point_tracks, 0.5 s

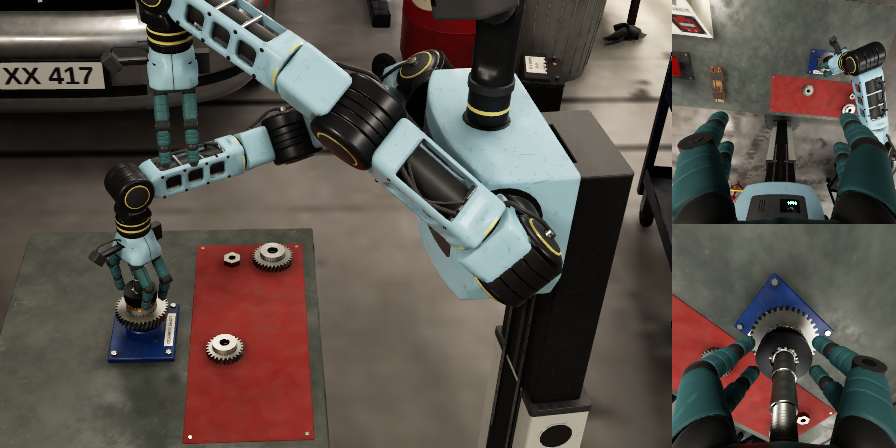R -352 117 1800, -2 81 59, -72 -42 55, 58, tips 19 -37 131, 19 37 131, -19 37 131, -19 -36 131. L -220 -128 1383, -3 81 59, -16 -59 79, 112, tips 19 66 131, 19 -66 131, -19 -66 131, -19 66 131. Base. Camera 1278, 3 -81 -59
0: (133.9, 234.5, 1.729)
1: (153.6, 297.6, 1.779)
2: (127.0, 277.7, 1.822)
3: (0.019, -0.037, 0.131)
4: (0.019, 0.037, 0.131)
5: (-0.019, 0.037, 0.131)
6: (-0.019, -0.036, 0.131)
10: (170.6, 52.6, 1.312)
11: (175.3, 107.6, 1.435)
12: (178.2, 156.2, 1.330)
13: (0.019, 0.066, 0.131)
14: (0.019, -0.066, 0.131)
15: (-0.019, -0.066, 0.131)
16: (-0.019, 0.066, 0.131)
base: (0.000, 0.000, 0.000)

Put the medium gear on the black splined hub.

0: (130.7, 206.8, 1.695)
1: (151.0, 272.1, 1.744)
2: (123.7, 252.1, 1.787)
3: (0.019, -0.040, 0.131)
4: (0.019, 0.040, 0.131)
5: (-0.019, 0.039, 0.131)
6: (-0.019, -0.040, 0.131)
10: (170.6, 52.5, 1.312)
11: (175.2, 107.4, 1.435)
12: (178.1, 156.2, 1.330)
